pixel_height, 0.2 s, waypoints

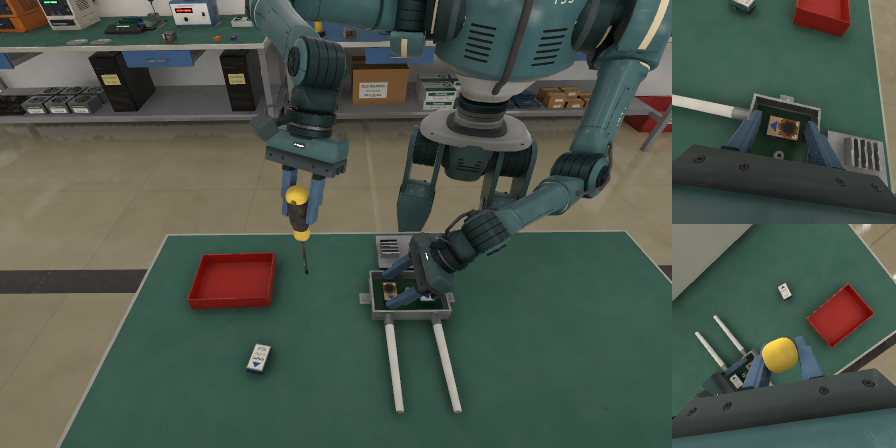R -61 345 395, -17 93 -31, -89 -1 45, 33. L 102 553 399, -67 74 0, 0 -1 100, 60. Base. Camera 591, -1 69 73, 100 1 0

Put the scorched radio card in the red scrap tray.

R299210246500499500467 L390288033500501501500 B500500500
